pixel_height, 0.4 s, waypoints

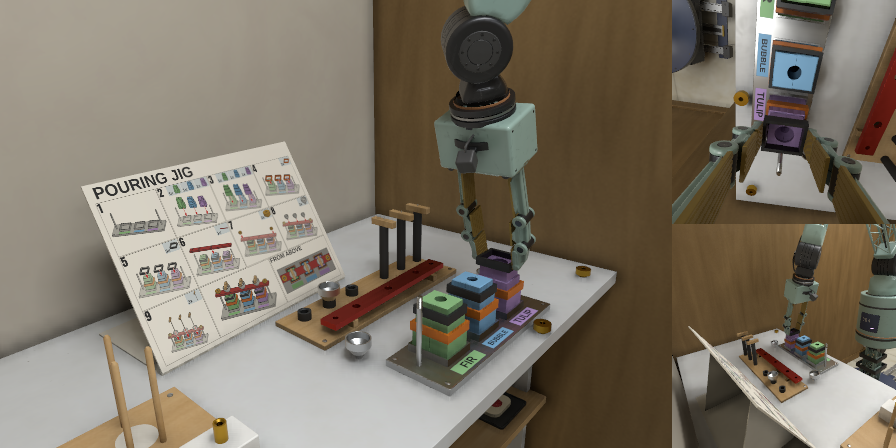R 255 331 817, 21 95 22, -72 0 69, 58. Camera 456, -1 32 95, 100 3 0

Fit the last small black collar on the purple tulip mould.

R497252115500500500492
